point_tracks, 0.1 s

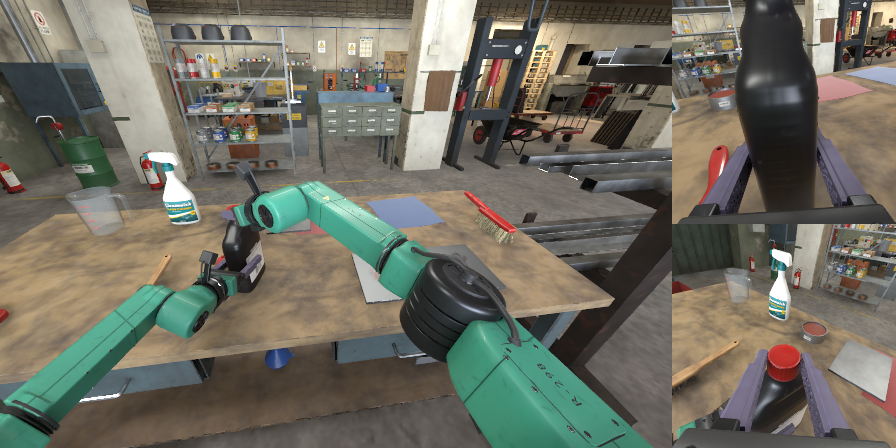R -239 -31 604, -64 -3 76, 72 -36 59, 38. L -242 91 680, 16 -34 93, 99 8 -14, 57. Camera 513, 0 -85 -52
0: (255.1, 209.2, 0.512)
1: (222.8, 214.1, 0.587)
2: (246.1, 206.0, 0.621)
10: (218.6, 281.4, 0.569)
11: (258.3, 258.3, 0.675)
12: (231.4, 255.4, 0.686)

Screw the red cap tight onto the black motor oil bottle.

0: (246.7, 212.2, 0.502)
1: (224.1, 213.1, 0.591)
2: (244.7, 207.4, 0.615)
10: (218.8, 281.0, 0.569)
11: (256.6, 258.1, 0.676)
12: (233.3, 255.6, 0.685)
